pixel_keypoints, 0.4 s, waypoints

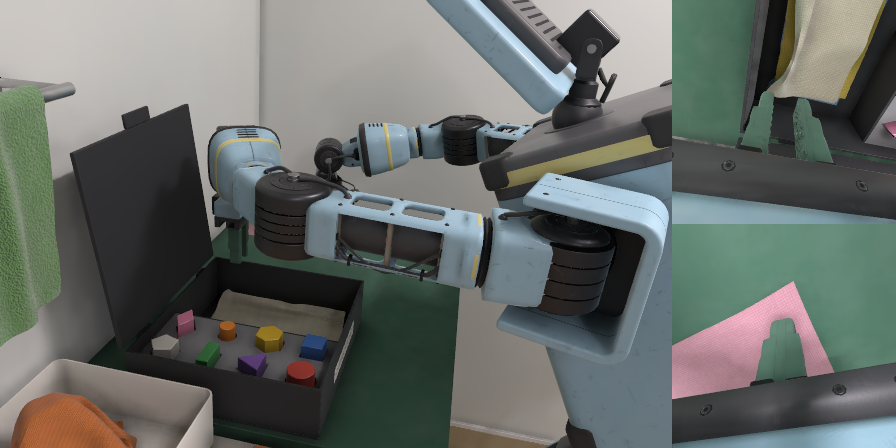R -30 30 1456, -7 91 40, -47 32 -82, 0. L -182 54 1105, -5 92 40, -22 38 -90, 20. Base. Camera 629, 6 -91 -40

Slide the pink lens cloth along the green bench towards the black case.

R490452502 L402452500 B500500500
